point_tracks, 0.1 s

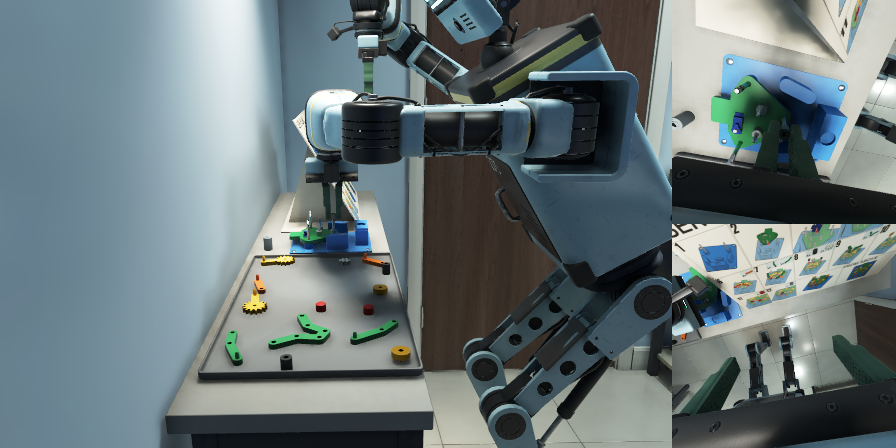R 79 -329 1312, 3 96 27, 5 -27 96, 110. L -6 -24 1183, 4 96 27, 100 -3 -2, 12. Base. Camera 1181, -3 -96 -27
0: (366.9, 36.4, 1.280)
1: (367.6, 89.1, 1.250)
2: (367.3, 87.6, 1.375)
10: (330.4, 157.7, 1.151)
11: (339.7, 211.7, 1.183)
12: (325.2, 212.2, 1.183)
base: (0.000, 0.000, 0.000)

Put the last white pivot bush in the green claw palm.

10: (330.6, 160.0, 1.152)
11: (337.1, 214.0, 1.184)
12: (328.0, 214.3, 1.185)
